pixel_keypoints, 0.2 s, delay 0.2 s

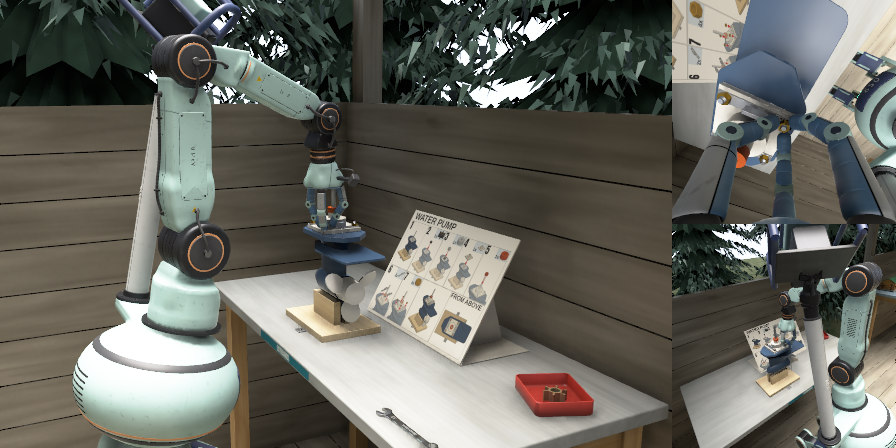R -24 -3 1640, 4 95 30, -93 14 -33, 14, tips 0 -14 147, 13 8 146, -13 8 147. Base. Camera 1313, 0 -98 -20

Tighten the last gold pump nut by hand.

R487423500493496499485498501t500504498i494496497m506496497 B500500500
